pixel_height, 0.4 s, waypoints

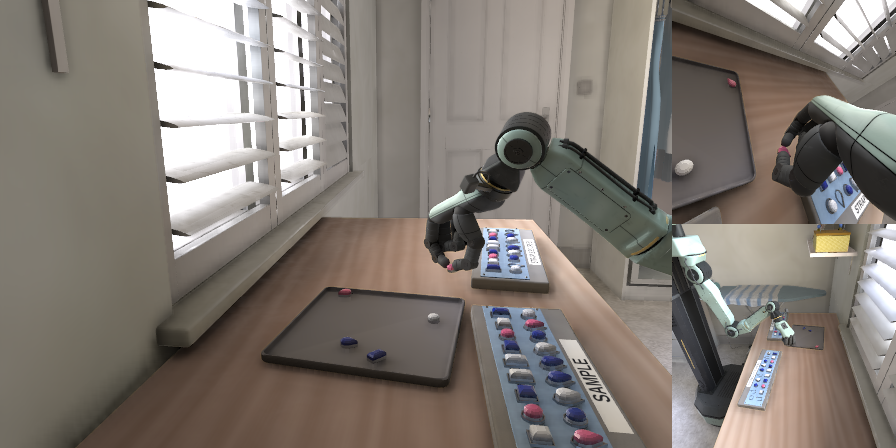R 199 281 846, -1 100 0, -51 0 86, 3, tips 22 38 129, 25 68 131, 8 52 81, -14 50 72. Base. Camera 333, -1 22 97, 100 3 0

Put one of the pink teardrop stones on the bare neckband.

R492258051500542499497t500504499i500496498m500500501r500500500 B500500500
